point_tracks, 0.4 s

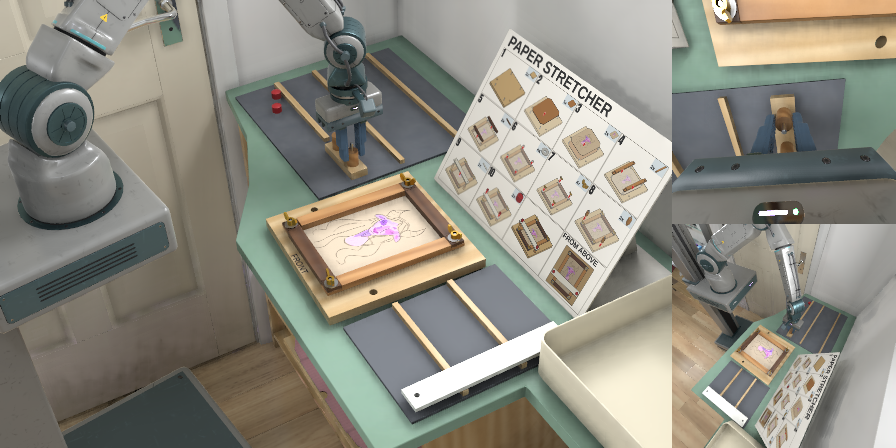R 29 -134 1729, 6 76 64, -89 34 -31, 22. Base. Camera 1065, -7 -76 -64
0: (347.3, 94.2, 1.652)
1: (361.2, 146.2, 1.736)
2: (340.8, 153.5, 1.723)
base: (0.000, 0.000, 0.000)

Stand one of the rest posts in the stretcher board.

0: (346.9, 89.3, 1.646)
1: (355.5, 143.6, 1.726)
2: (345.7, 147.1, 1.720)
